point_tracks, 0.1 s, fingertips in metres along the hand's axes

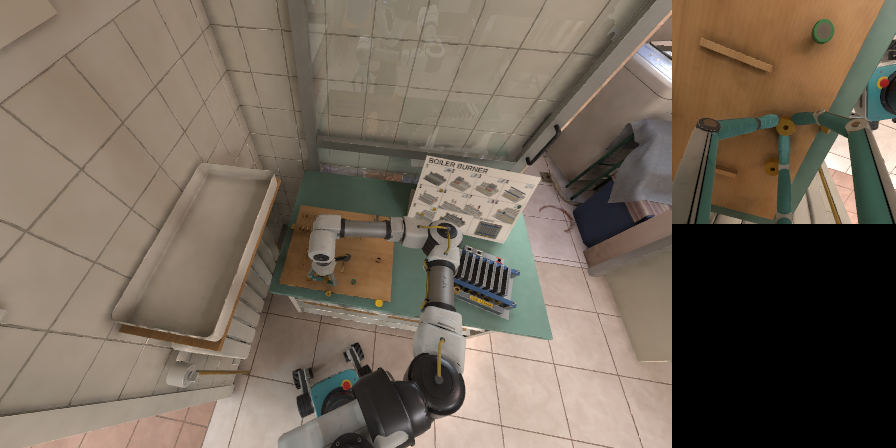R -40 213 998, 0 50 86, -32 82 -48, 19, tips 0 -14 198, 15 9 199, -14 8 199. Base. Camera 991, 0 -50 -86
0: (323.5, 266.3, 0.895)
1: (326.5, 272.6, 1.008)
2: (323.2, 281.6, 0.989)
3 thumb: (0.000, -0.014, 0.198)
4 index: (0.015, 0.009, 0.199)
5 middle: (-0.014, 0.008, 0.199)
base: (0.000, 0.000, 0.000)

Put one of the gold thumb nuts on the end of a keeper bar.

0: (323.6, 266.0, 0.893)
1: (325.9, 274.1, 1.003)
2: (323.9, 279.6, 0.991)
3 thumb: (0.000, 0.001, 0.193)
4 index: (-0.004, -0.003, 0.191)
5 middle: (0.006, -0.004, 0.190)
